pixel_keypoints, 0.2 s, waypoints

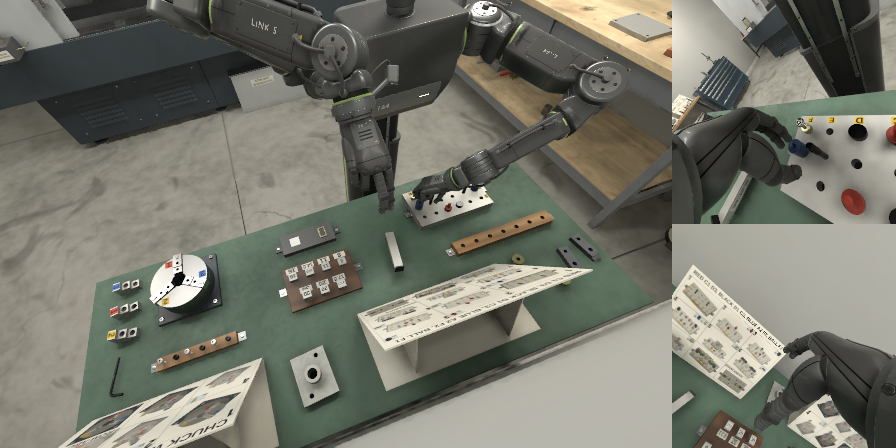R 65 -66 508, 9 55 83, 32 77 -55, 81, tips 13 -11 103, 20 89 104, 5 90 105, -8 33 56, -18 32 51. L 281 -78 909, 8 56 82, 91 29 -29, 31, tips 13 -17 104, 20 -61 105, 6 -61 105, -9 -35 49, -19 -34 45. Base. Camera 815, -8 -56 -83

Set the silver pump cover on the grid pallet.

R540353500t500500500i500500500m500500500r500500500l500500500 L624419455624465460602459460t500501500i500499500m500498500r500501504l500500503 B500500500
